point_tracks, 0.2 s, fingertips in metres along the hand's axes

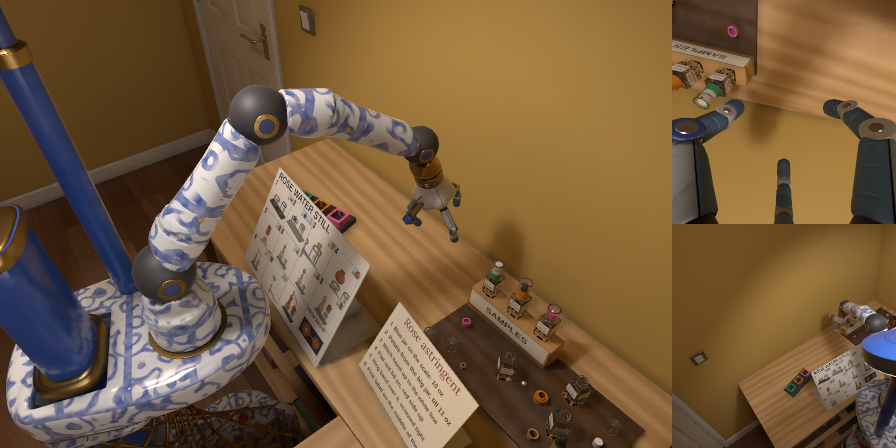R 249 -10 1092, 35 57 74, -30 -68 67, 99, tips 0 -58 147, 50 28 147, -50 28 146. Base. Camera 978, -4 -74 -68
0: (431.5, 186.7, 1.003)
1: (453.2, 236.7, 1.052)
2: (430.2, 202.4, 1.132)
3 thumb: (0.000, -0.058, 0.147)
4 index: (0.050, 0.028, 0.147)
5 middle: (-0.050, 0.028, 0.146)
base: (0.000, 0.000, 0.000)

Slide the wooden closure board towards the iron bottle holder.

0: (448.4, 204.5, 0.966)
1: (469.6, 256.3, 1.014)
2: (447.0, 218.5, 1.094)
4 index: (0.049, 0.028, 0.146)
5 middle: (-0.049, 0.028, 0.146)
